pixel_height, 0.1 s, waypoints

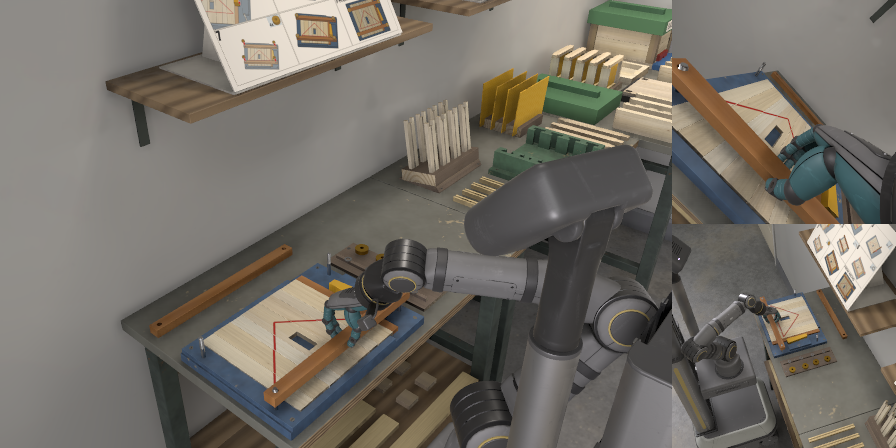R 7 744 830, 0 100 -1, -76 1 65, 19, tips 12 24 104, 17 55 105, 3 56 105. Base. Camera 807, 0 53 85, 100 1 0

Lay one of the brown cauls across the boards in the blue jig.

R342344045500500500486t500514496i500490497m500494498 B500501500
